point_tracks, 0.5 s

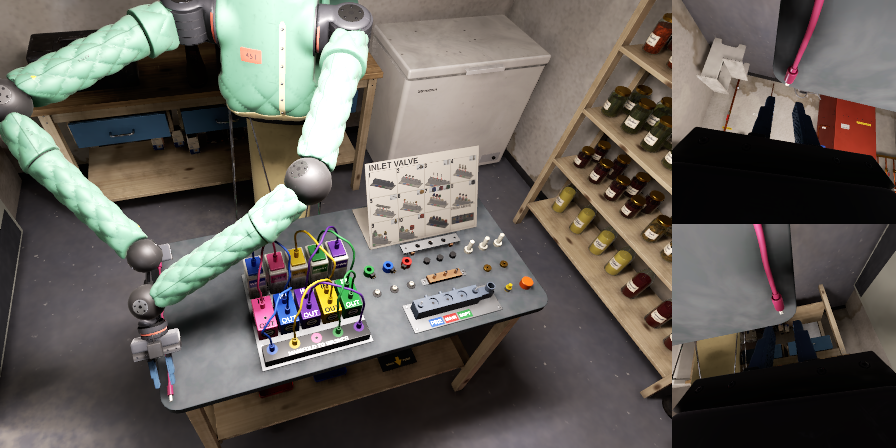R -560 98 1372, -27 7 96, -94 21 -27, 26. L -436 398 1129, 16 98 11, 95 -19 26, 26. Base. Camera 1210, 8 -65 -76
0: (148.5, 254.8, 1.257)
1: (161.7, 253.1, 1.379)
2: (146.0, 256.5, 1.366)
10: (153.9, 334.7, 1.115)
11: (173.2, 377.1, 1.135)
12: (154.3, 382.2, 1.123)
base: (0.000, 0.000, 0.000)

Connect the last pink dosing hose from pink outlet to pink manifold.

0: (149.0, 255.4, 1.259)
1: (162.1, 253.8, 1.381)
2: (146.4, 257.2, 1.368)
10: (154.3, 335.5, 1.118)
11: (173.5, 377.7, 1.138)
12: (154.6, 382.8, 1.126)
